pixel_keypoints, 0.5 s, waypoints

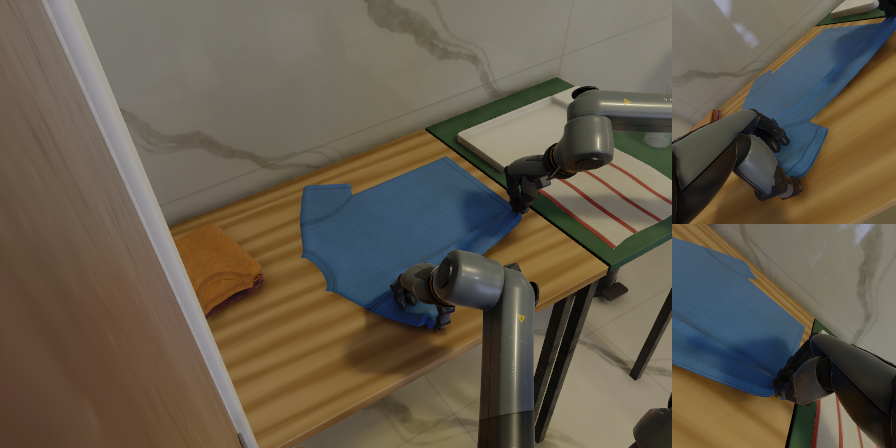R 367 -38 1070, 9 74 66, -48 -55 68, 0, tips 14 39 124, 23 46 124, 6 52 125, -13 48 121. L 163 150 939, 9 72 68, 48 57 -67, 49, tips 17 -14 124, 27 -79 125, 6 -80 125, -15 -79 121. Base. Camera 766, -10 -74 -66

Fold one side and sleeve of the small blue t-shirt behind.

R689397500t507535483i498483491m500489494r500500500 L590554506598637511580608500t500492500i499510500m500510500r500510500
